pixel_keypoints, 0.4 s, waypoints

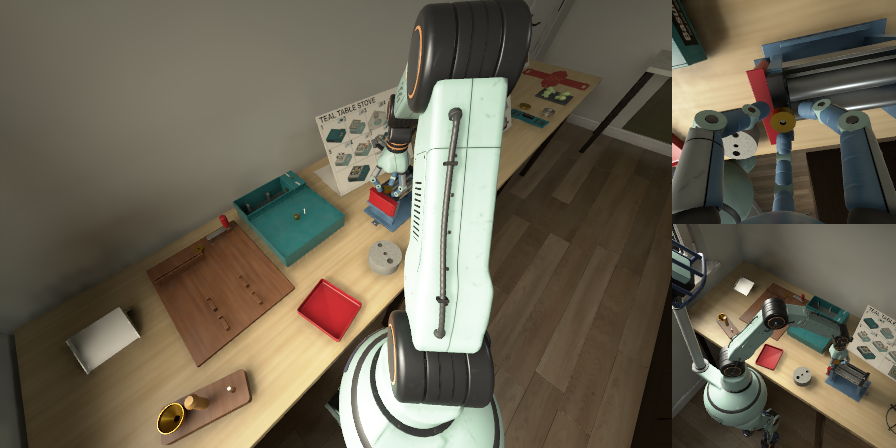R 168 -116 805, 1 63 78, 100 -5 2, 36, tips 0 -26 146, 22 13 147, -23 13 146. Base. Camera 700, 0 -63 -78

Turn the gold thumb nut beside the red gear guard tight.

R557398501548451487555439515t500500500i500500500m500500500 B500500500
